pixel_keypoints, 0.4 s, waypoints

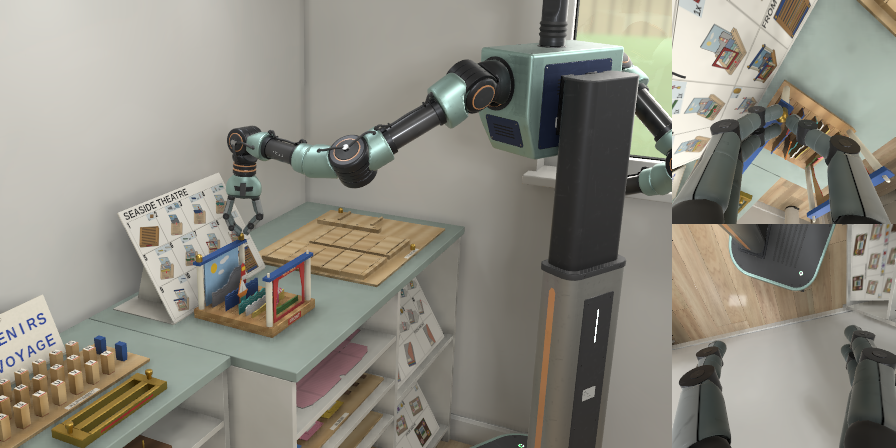R 710 137 2370, 0 95 32, -80 -20 57, 126, tips 0 -75 146, 12 74 147, -12 74 147. L -242 13 2138, -7 95 30, 100 5 5, 3, tips 0 11 144, 12 -9 146, -12 -10 146. Base. Camera 882, 0 -95 -32

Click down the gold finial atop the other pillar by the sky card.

R749511500769578500720561500t500500500i500500500 L408444501410511501404510501t500492497i500507498m500507498 B500500501
